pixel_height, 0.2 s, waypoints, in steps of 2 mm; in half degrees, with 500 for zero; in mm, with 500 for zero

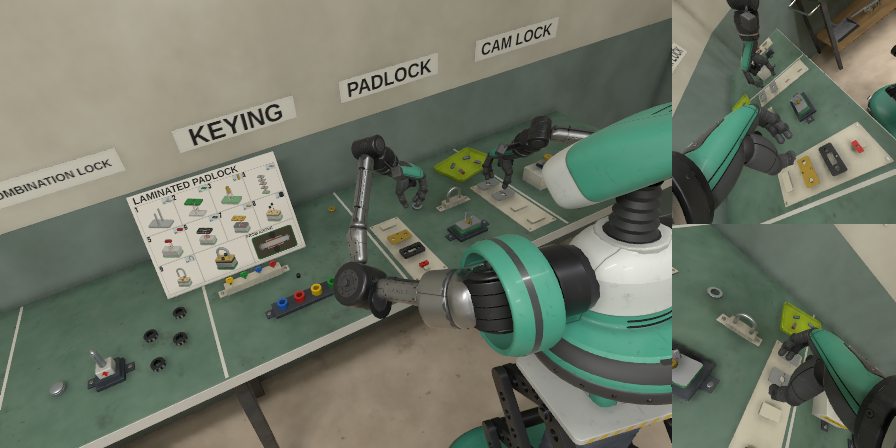R 390 741 1060, -1 100 0, -41 0 91, 49, tips 15 15 124, 24 79 125, 7 79 125, -10 40 66, -22 39 59. L 115 681 915, 0 100 1, -91 1 -41, 19, tips 15 -30 124, 24 -64 126, 6 -64 125, -10 -40 66, -22 -39 59. Camera 1701, -8 62 78, 99 13 0

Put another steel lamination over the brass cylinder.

R502177473500500501499t500500500i500500500m500500500r500500499l500500500 L410201510t500499500m500499500r500500500l500500500
